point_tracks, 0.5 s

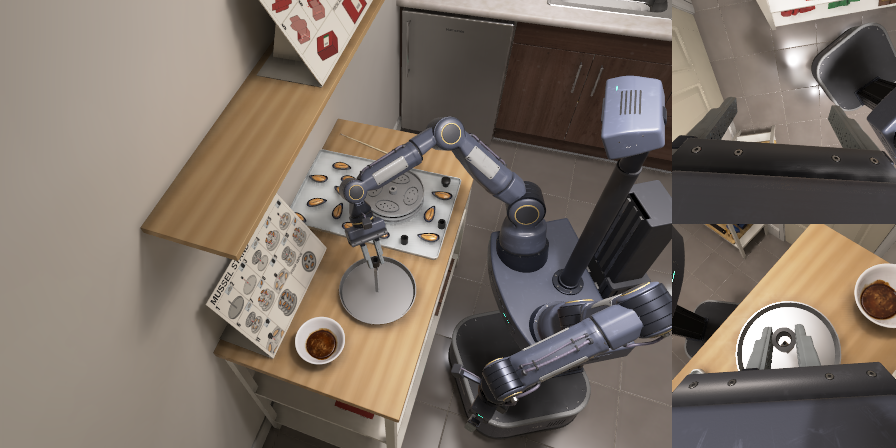R 116 111 1526, 31 92 26, -93 35 -14, 25. L 354 444 1274, 2 54 84, 57 -70 43, 110. Base. Camera 1503, -10 -58 -81
0: (362.6, 223.2, 1.496)
1: (381.6, 258.1, 1.530)
2: (367.6, 263.6, 1.523)
10: (491.2, 391.6, 1.173)
11: (491.7, 382.8, 1.302)
12: (467.7, 428.0, 1.246)
base: (0.000, 0.000, 0.000)

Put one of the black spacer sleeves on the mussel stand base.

0: (363.7, 228.6, 1.514)
1: (378.6, 264.5, 1.546)
2: (372.3, 266.9, 1.543)
10: (491.2, 391.6, 1.173)
11: (491.7, 382.8, 1.302)
12: (467.7, 428.0, 1.245)
